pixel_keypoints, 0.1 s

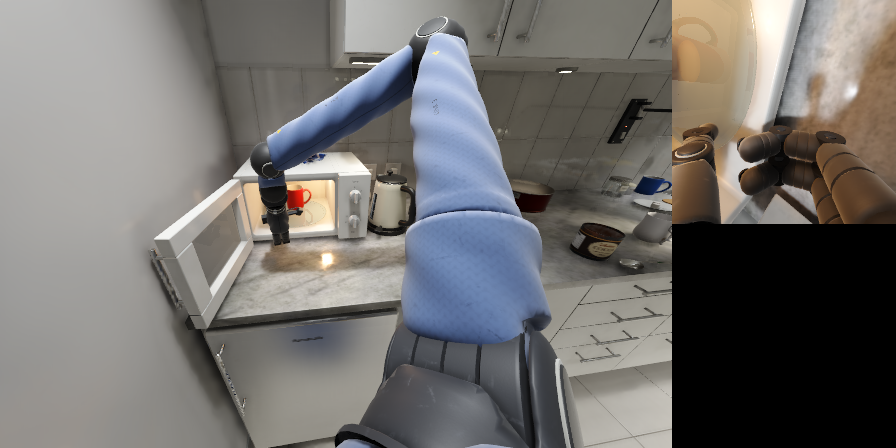R -207 59 844, -11 60 79, 31 78 -54, 50, tips 0 -97 174, 15 -25 119, -15 -25 119. Camera 438, 0 -87 -49

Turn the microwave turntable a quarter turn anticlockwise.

R446496490448517486450535493t500505503i500500500m500500500
